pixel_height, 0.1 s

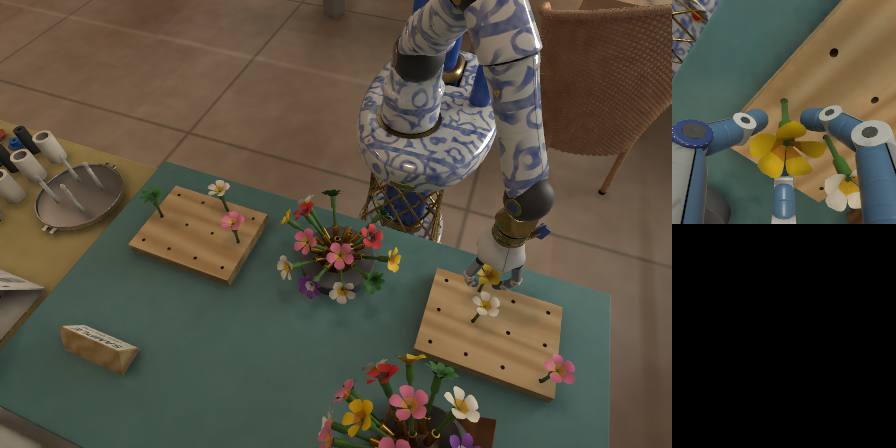R 298 775 430, 0 100 -1, -14 -1 -99, 32, tips 0 -23 146, 21 12 147, -22 12 147. Base. Camera 867, -1 81 59, 100 1 0

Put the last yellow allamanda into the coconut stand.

R485277090500500500481t500508500i493496500m508496500 B500500500
